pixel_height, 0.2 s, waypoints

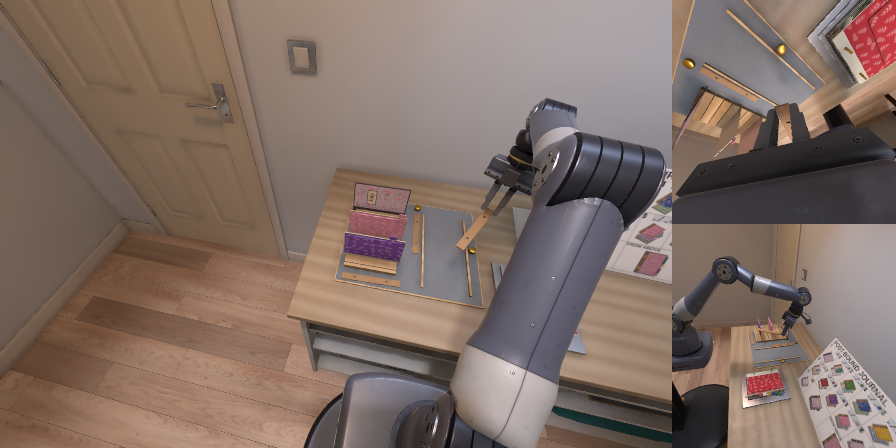R 392 526 489, -23 94 -24, 73 1 -68, 19. Base. Camera 731, 0 77 64, 100 0 0

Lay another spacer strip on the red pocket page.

R505214209499482500481 B500500500
